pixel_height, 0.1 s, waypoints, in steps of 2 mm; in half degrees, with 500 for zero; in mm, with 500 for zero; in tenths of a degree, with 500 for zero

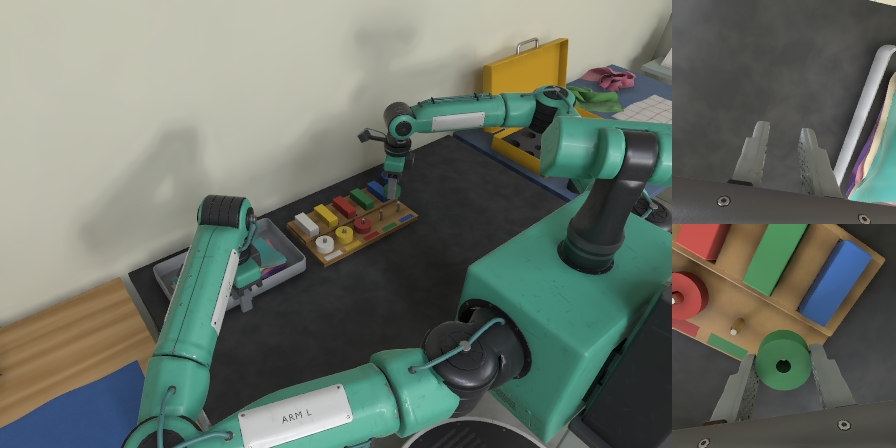R 153 806 1075, -1 100 0, 24 0 97, 44. L -182 732 625, 0 100 1, -60 -1 80, 26. Base. Camera 1748, 0 65 76, 100 0 0

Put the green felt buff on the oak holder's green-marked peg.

R385198466500502500499 L241298508500500500500 B500500500
